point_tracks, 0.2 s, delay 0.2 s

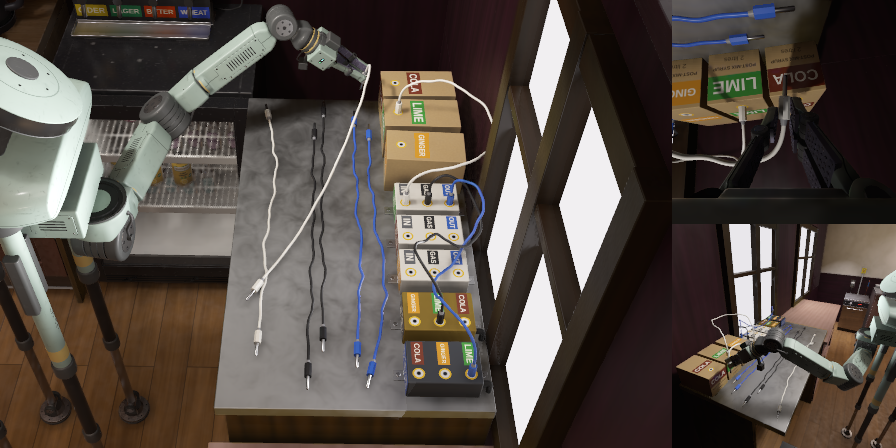R 59 -385 2061, 77 39 51, 4 -82 57, 15. Base. Camera 1433, 3 -67 -74
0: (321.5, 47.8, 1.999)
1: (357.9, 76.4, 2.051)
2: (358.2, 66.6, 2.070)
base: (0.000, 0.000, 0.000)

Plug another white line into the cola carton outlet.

0: (340.1, 39.4, 2.024)
1: (380.3, 62.5, 2.063)
2: (380.1, 57.8, 2.077)
